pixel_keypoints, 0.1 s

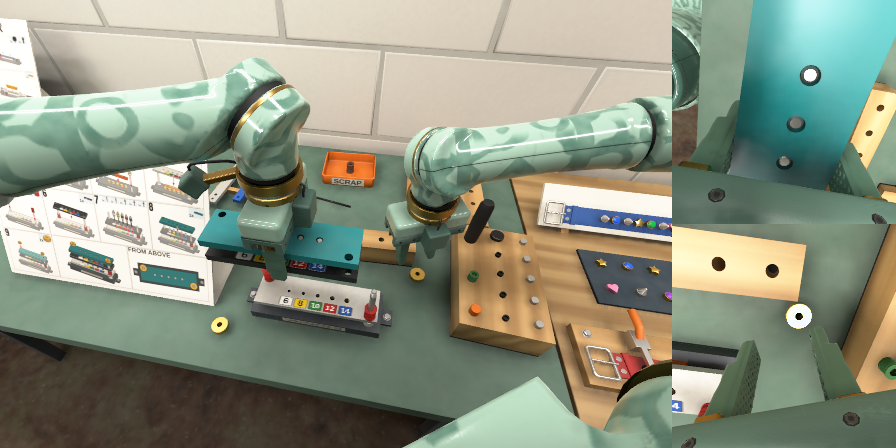R 137 51 541, 4 61 79, 98 -19 11, 42. L -70 39 438, -1 66 75, 18 -74 65, 58. Base. Head -22 49. Camera 526, 0 -66 -75

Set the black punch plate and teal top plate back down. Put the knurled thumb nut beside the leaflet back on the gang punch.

R601478546569555523599541535 L466453518478518507467575524 B500500500 E499500
